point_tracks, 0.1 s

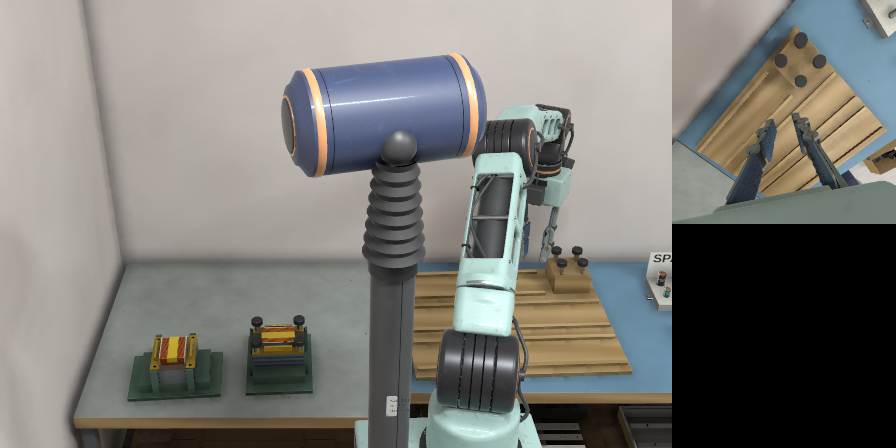R 404 50 1918, 1 85 52, 87 25 -42, 30. Base. Camera 1170, -1 -85 -52
0: (539.7, 196.2, 1.855)
1: (521.6, 244.1, 1.928)
2: (545.4, 250.6, 1.907)
base: (0.000, 0.000, 0.000)

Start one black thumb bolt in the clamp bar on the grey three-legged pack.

0: (561.3, 193.3, 1.870)
1: (542.4, 241.0, 1.943)
2: (566.8, 246.5, 1.925)
